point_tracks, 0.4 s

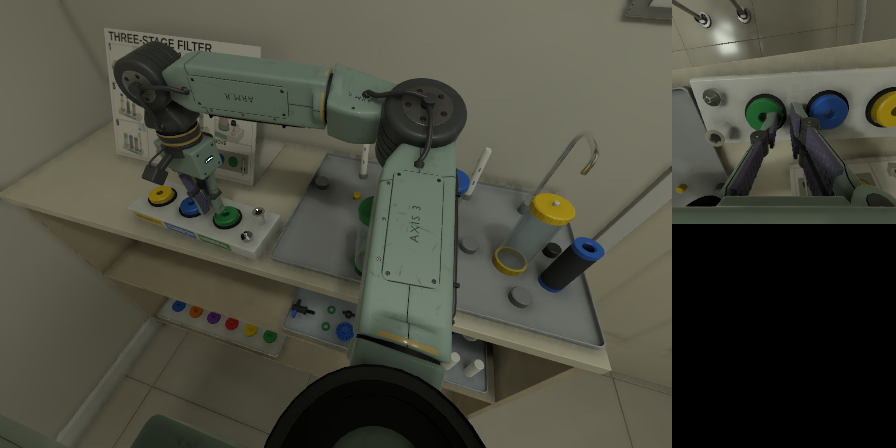R -248 -41 579, 0 65 76, -91 -32 28, 16. Base. Head 18 49. Camera 1327, 0 -66 -75
0: (188.5, 152.3, 0.489)
1: (218.6, 205.1, 0.574)
2: (204.5, 199.7, 0.584)
base: (0.000, 0.000, 0.000)
head: (0.313, 0.855)

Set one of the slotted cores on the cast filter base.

0: (192.9, 139.1, 0.478)
1: (226.3, 196.1, 0.561)
2: (205.4, 188.6, 0.575)
head: (0.312, 0.854)
